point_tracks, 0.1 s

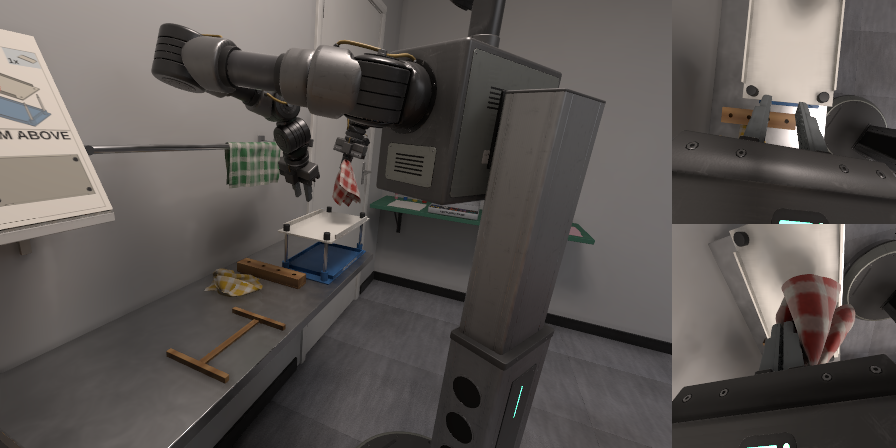R 24 -185 1218, -30 91 27, 87 38 -32, 2. L -99 -89 1003, 7 67 74, 83 37 -41, 31. Base. Camera 487, 7 -96 -28
0: (351.7, 140.9, 1.186)
1: (338.9, 171.9, 1.222)
2: (344.2, 173.9, 1.215)
10: (296.5, 161.9, 0.915)
11: (309.2, 196.6, 0.993)
12: (296.0, 191.0, 1.014)
base: (0.000, 0.000, 0.000)

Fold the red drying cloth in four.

0: (351.1, 137.8, 1.184)
1: (338.6, 169.0, 1.220)
2: (343.3, 170.8, 1.213)
10: (297.9, 164.2, 0.918)
11: (313.3, 195.1, 1.004)
12: (299.9, 189.9, 1.024)
